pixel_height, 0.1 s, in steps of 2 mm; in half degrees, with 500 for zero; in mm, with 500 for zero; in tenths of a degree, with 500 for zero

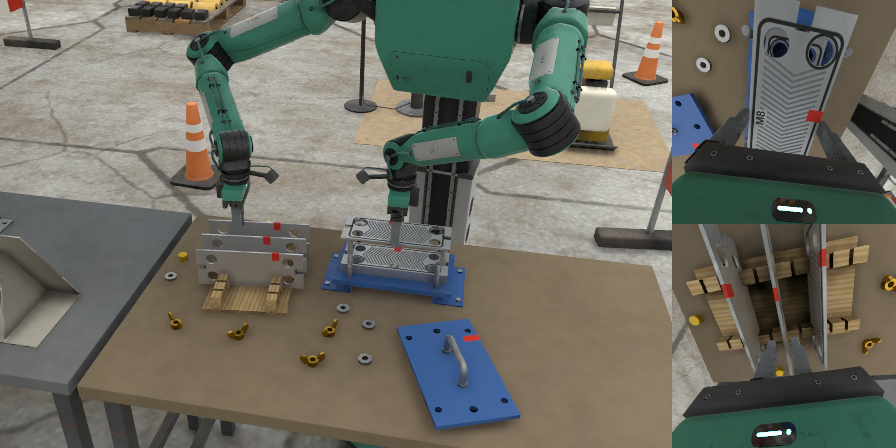R -227 881 1405, 0 100 -1, -6 -1 -100, 22. L 160 879 1382, 0 100 0, 19 0 98, 99. Base. Camera 1879, 1 53 85, 100 -1 0

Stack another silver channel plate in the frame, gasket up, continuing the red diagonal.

R238224496500500500500 L397230497500500500490 B500500500
